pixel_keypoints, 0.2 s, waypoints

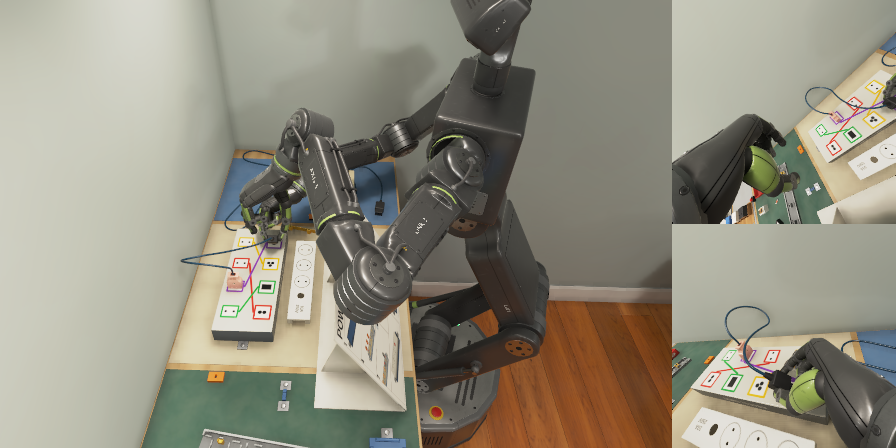R -164 32 1236, -3 99 -17, -100 -2 6, 9, tips 13 31 124, 15 65 125, 6 45 62, -10 43 56, -22 42 51. L -132 6 918, 8 85 52, 100 -5 -8, 29, tips 15 -16 124, 15 -77 125, 6 -44 74, -9 -40 66, -21 -39 59. Base. Camera 1768, 1 -72 -70

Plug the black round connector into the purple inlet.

R439451500440517500433517500t505537482i508462480m500500500r499500500l501499501 L422420500t500500500i500500500m500500500r500500500l500500500 B500500500
